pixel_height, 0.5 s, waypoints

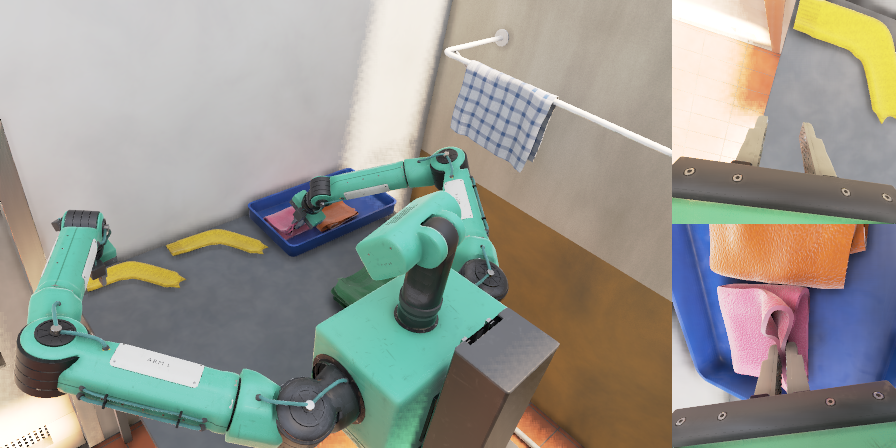R -33 1057 1359, -33 87 36, 66 48 -57, 6. L -501 943 919, -14 98 16, 70 -1 72, 36. Base. Camera 1100, 5 61 79, 100 -9 0

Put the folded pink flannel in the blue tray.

R296223041499501500514 L092283157 B500499500
